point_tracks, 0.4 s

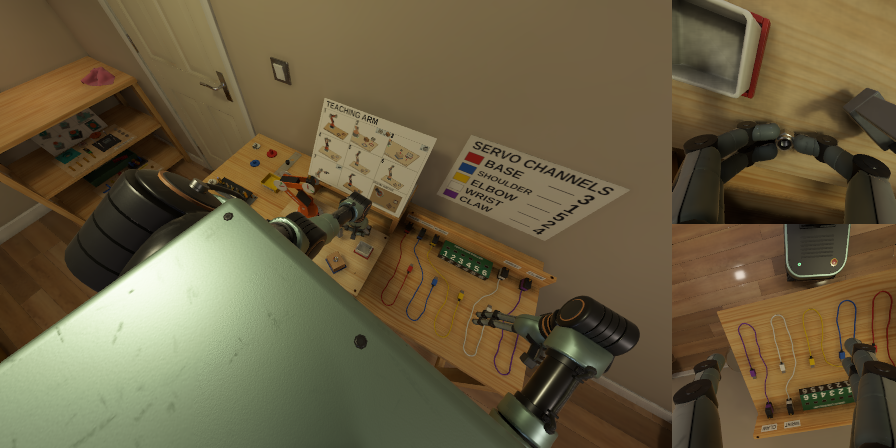R 431 288 593, 0 52 86, -75 -57 34, 126, tips 0 -75 146, 12 74 147, -12 74 147. L 83 31 1004, 3 41 91, -96 -24 14, 13, tips 0 18 130, 12 -12 131, -12 -14 131. Base. Camera 879, 0 -51 -86
0: (542.1, 331.7, 0.490)
1: (536.4, 359.7, 0.568)
2: (478.5, 316.9, 0.618)
3: (0.000, -0.075, 0.146)
4: (0.012, 0.074, 0.147)
5: (-0.012, 0.074, 0.147)
10: (355.9, 218.3, 0.895)
11: (350.7, 229.4, 1.006)
12: (358.4, 231.3, 1.002)
13: (0.000, 0.018, 0.130)
14: (0.012, -0.012, 0.131)
15: (-0.012, -0.014, 0.131)
base: (0.000, 0.000, 0.000)

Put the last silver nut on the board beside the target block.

0: (542.0, 331.6, 0.491)
1: (536.4, 359.7, 0.568)
2: (478.4, 316.9, 0.618)
10: (355.7, 218.6, 0.896)
11: (352.1, 230.0, 1.007)
12: (356.7, 231.1, 1.004)
13: (0.000, 0.013, 0.128)
14: (0.012, -0.010, 0.129)
15: (-0.012, -0.010, 0.129)
